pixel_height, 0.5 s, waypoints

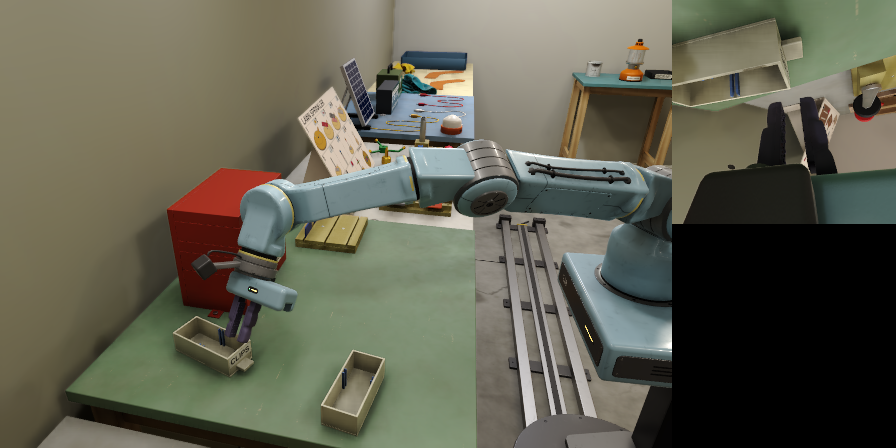R -158 481 600, -30 82 -48, 85 0 -53, 14. Base. Camera 552, 0 45 89, 100 1 0

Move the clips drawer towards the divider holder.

R238347036499500500501
